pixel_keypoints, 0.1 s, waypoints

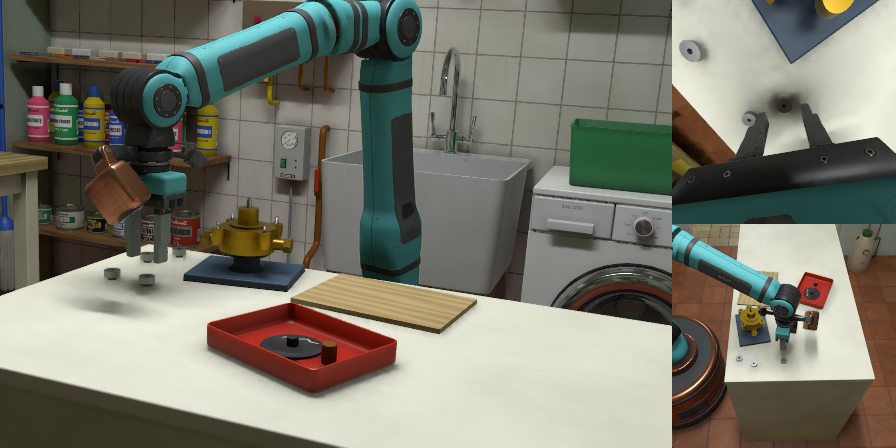R -278 40 1184, -6 98 21, 85 16 -51, 44. Camera 351, 6 -98 -21

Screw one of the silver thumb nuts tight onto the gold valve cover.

R312427501296541501327552502
